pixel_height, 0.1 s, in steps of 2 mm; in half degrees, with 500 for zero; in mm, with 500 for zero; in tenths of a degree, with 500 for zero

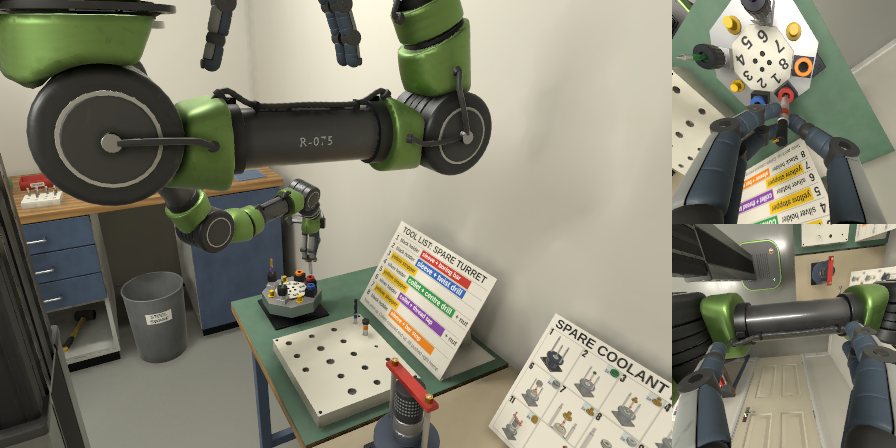R -52 23 498, 0 100 0, 90 0 44, 126, tips 0 -75 146, 12 74 147, -12 74 147. L -76 663 1290, -2 100 -5, 31 6 95, 2, tips 0 11 145, 12 -11 147, -12 -5 145. Base. Camera 1639, 0 39 92, 100 0 0

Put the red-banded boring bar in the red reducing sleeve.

R284052808500500500500 L311257485500500500498t500496499i500507497m500500500 B500500500
